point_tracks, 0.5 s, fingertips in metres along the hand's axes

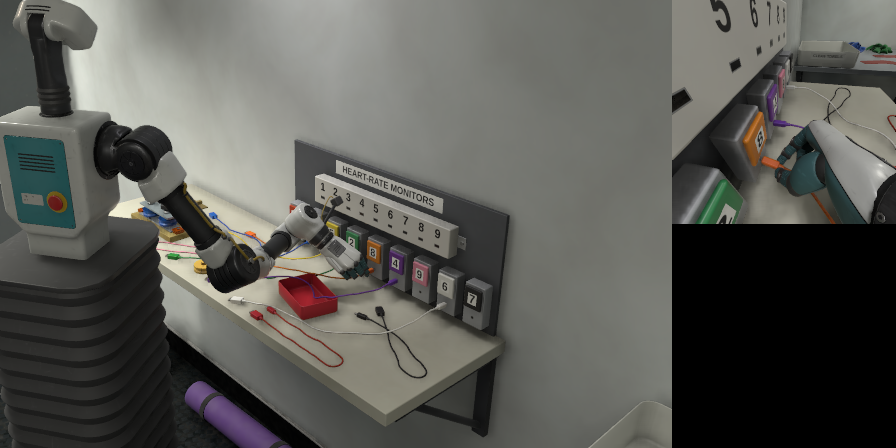R 75 132 1969, 47 60 64, 58 34 -74, 0, tips 12 36 123, 16 55 125, 7 45 63, -10 41 57, -22 41 51. Base. Camera 1829, 1 -91 -41
0: (342.0, 245.8, 1.892)
1: (360.2, 270.1, 1.977)
2: (364.7, 273.0, 1.962)
3 thumb: (0.012, 0.036, 0.123)
4 index: (0.016, 0.055, 0.125)
5 middle: (0.007, 0.045, 0.063)
6 ring: (-0.010, 0.041, 0.057)
7 little: (-0.022, 0.041, 0.051)
base: (0.000, 0.000, 0.000)

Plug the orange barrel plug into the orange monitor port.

0: (345.9, 241.5, 1.897)
1: (362.2, 268.1, 1.980)
2: (366.7, 271.0, 1.965)
3 thumb: (0.019, 0.066, 0.109)
4 index: (0.022, 0.025, 0.109)
6 ring: (-0.010, 0.044, 0.055)
7 little: (-0.021, 0.041, 0.052)
